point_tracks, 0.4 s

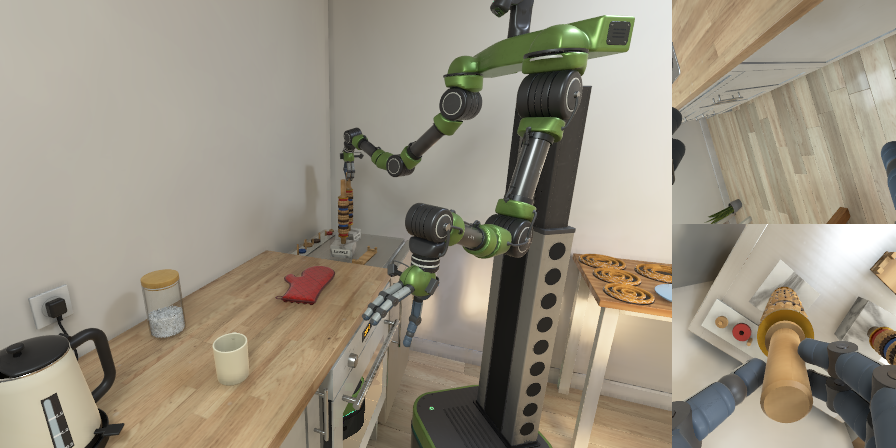R 67 -254 1957, 1 96 28, 31 26 -92, 19, tips 0 -19 145, 12 18 147, -12 16 146. L 115 218 744, -54 82 -18, 60 52 61, 126, tips 0 75 145, 12 -74 147, -12 -74 147. Base. Camera 1513, -1 -96 -28
0: (347.3, 154.3, 1.924)
1: (346.1, 176.0, 1.975)
2: (348.5, 177.1, 1.939)
3: (0.000, -0.019, 0.145)
4: (0.012, 0.018, 0.147)
5: (-0.012, 0.016, 0.146)
10: (418.8, 278.5, 0.765)
11: (407.0, 339.2, 0.788)
12: (371.6, 315.0, 0.699)
13: (0.000, 0.075, 0.145)
14: (0.012, -0.074, 0.147)
15: (-0.012, -0.074, 0.147)
base: (0.000, 0.000, 0.000)

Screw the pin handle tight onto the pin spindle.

0: (347.7, 155.7, 1.925)
1: (348.2, 177.6, 1.968)
2: (347.1, 178.2, 1.949)
3: (0.000, -0.003, 0.139)
4: (0.012, 0.006, 0.142)
5: (-0.012, 0.004, 0.141)
10: (418.8, 278.9, 0.765)
11: (407.0, 339.6, 0.788)
12: (371.6, 315.5, 0.698)
